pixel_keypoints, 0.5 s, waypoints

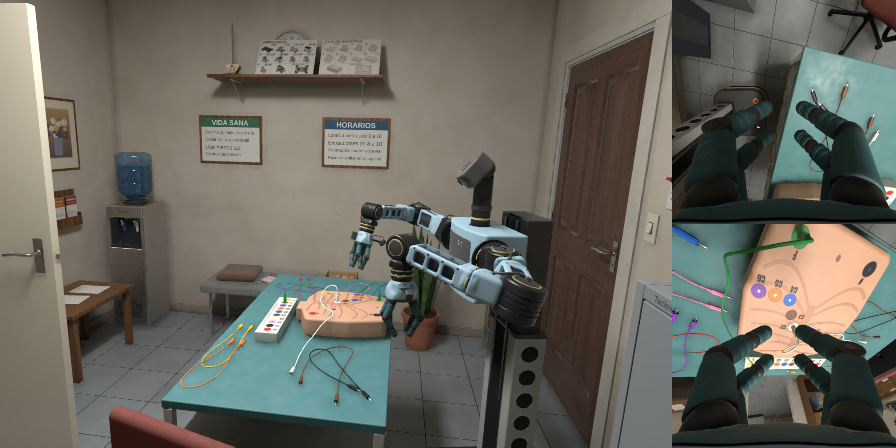R 83 161 1714, -28 96 -4, 18 1 -98, 23, tips 18 -20 131, 19 20 131, -19 20 131, -19 -19 131. L 171 278 1138, -1 100 9, -100 -1 -6, 23, tips 19 20 131, 19 -20 131, -19 -20 131, -19 20 131. Base. Camera 693, 2 -98 -19

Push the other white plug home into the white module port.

R528516500518558504521560497t500500500i500500500m500500500r500500500 L565589501t500500500i500500500m500500500r500500500 B488456667
